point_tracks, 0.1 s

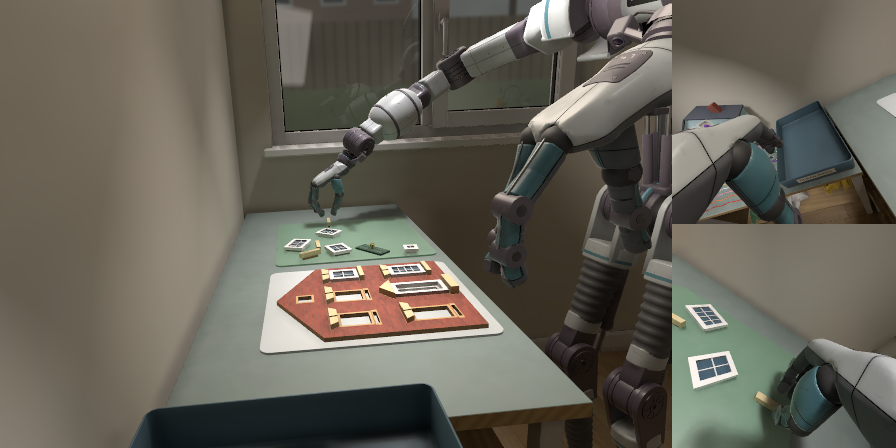R -29 -45 1552, 4 96 26, -100 6 -5, 19, tips 21 38 153, 30 78 154, 6 78 155. L 206 19 394, 4 96 26, 95 -12 28, 119, tips 21 13 152, 30 -130 154, 6 -130 154. Base. Camera 418, -5 -96 -26
0: (324.8, 174.9, 1.520)
1: (332.2, 209.5, 1.553)
2: (320.7, 210.1, 1.551)
3: (0.021, 0.038, 0.153)
4: (0.030, 0.078, 0.154)
5: (0.006, 0.078, 0.155)
10: (586.1, 102.0, 0.363)
11: (633.5, 234.8, 0.414)
12: (504.3, 256.2, 0.375)
13: (0.021, 0.013, 0.152)
14: (0.030, -0.130, 0.154)
15: (0.006, -0.130, 0.154)
base: (0.000, 0.000, 0.000)

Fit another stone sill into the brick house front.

0: (325.1, 176.1, 1.521)
1: (332.5, 210.6, 1.553)
2: (321.0, 211.2, 1.551)
3: (0.021, 0.037, 0.153)
4: (0.029, 0.078, 0.154)
5: (0.006, 0.077, 0.154)
10: (586.1, 101.6, 0.362)
11: (633.8, 234.4, 0.414)
12: (504.5, 256.1, 0.374)
